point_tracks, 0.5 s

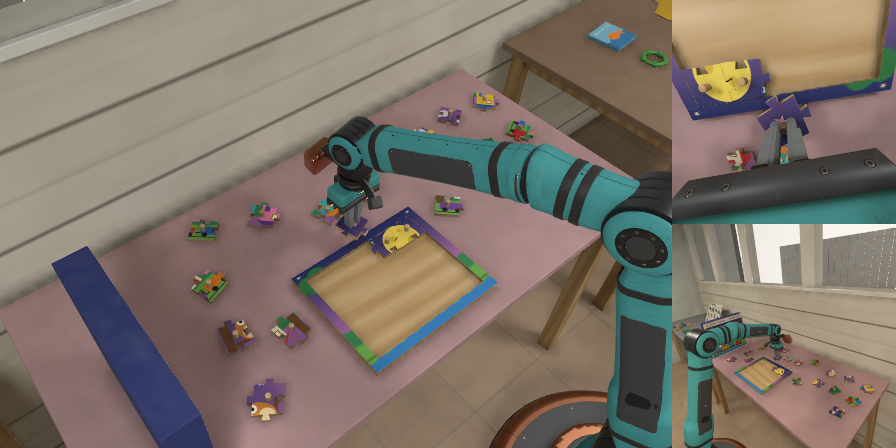R 36 -10 1364, -1 65 76, -74 51 -44, 10. Camera 1099, 0 -66 -76
0: (352.8, 180.1, 1.273)
1: (356.3, 214.9, 1.370)
2: (346.3, 221.7, 1.357)

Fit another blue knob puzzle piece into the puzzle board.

0: (369.5, 208.0, 1.262)
1: (371.4, 243.6, 1.355)
2: (362.9, 246.1, 1.350)
